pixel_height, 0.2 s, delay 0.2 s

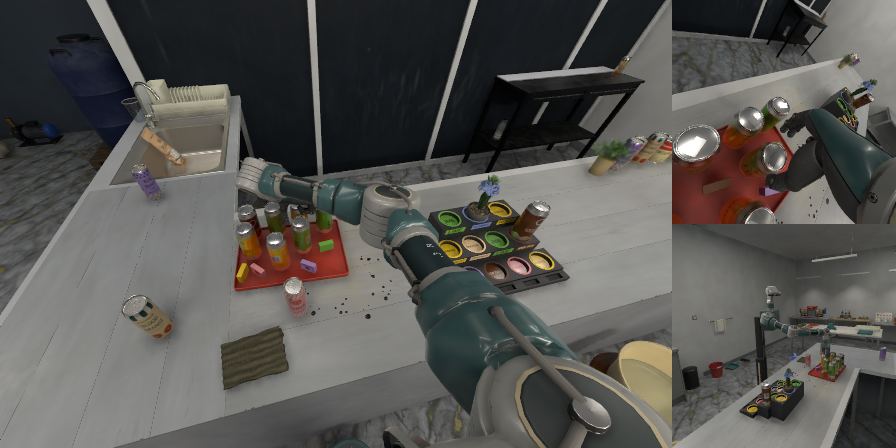R -112 546 560, 0 100 1, 80 0 61, 70, tips 15 5 125, 24 89 126, 7 89 126, -10 41 66, -21 40 59. Base. Head -28 46. Camera 718, 0 72 69, 100 0 0

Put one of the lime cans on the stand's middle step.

R299221145500500500501t500500500i500500500m500500500r500500499l500500499 B500500500 E499500
